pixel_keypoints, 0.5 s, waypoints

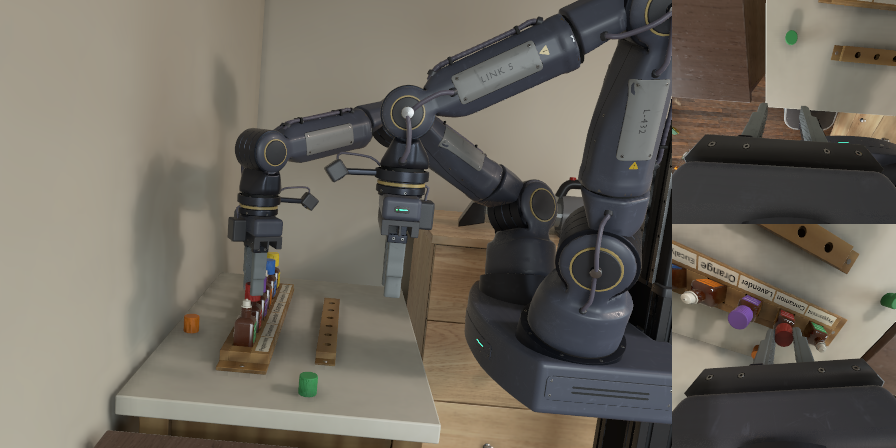R -137 102 1019, -9 98 17, 45 19 -88, 24. L 74 78 821, -8 98 17, 3 -17 98, 46. Base. Camera 383, 8 -98 -17

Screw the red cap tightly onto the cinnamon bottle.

R422486499422587497412595503 L562453500 B500500500
